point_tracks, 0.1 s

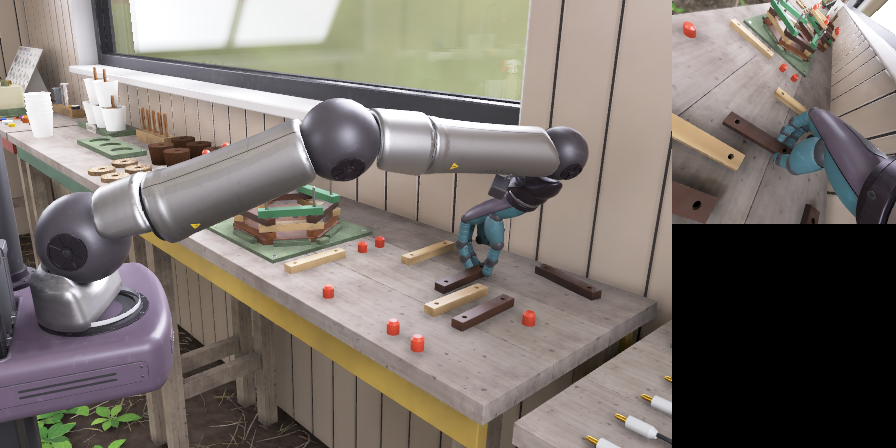R 242 69 1041, 1 95 32, -63 -24 74, 15, tips 15 35 125, 22 65 125, 3 65 125, -10 40 66, -22 39 60. Base. Camera 422, -1 -95 -32
0: (484.8, 195.3, 1.003)
1: (488.5, 267.7, 1.028)
2: (471.5, 261.5, 1.054)
3: (0.015, 0.035, 0.125)
4: (0.022, 0.065, 0.125)
5: (0.003, 0.065, 0.125)
6: (-0.010, 0.040, 0.066)
7: (-0.022, 0.039, 0.060)
base: (0.000, 0.000, 0.000)

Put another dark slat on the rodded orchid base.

0: (479.2, 173.3, 1.001)
1: (479.2, 245.1, 1.031)
2: (469.7, 241.8, 1.047)
3: (0.014, 0.049, 0.121)
4: (0.022, 0.058, 0.123)
5: (0.004, 0.059, 0.123)
7: (-0.021, 0.039, 0.060)
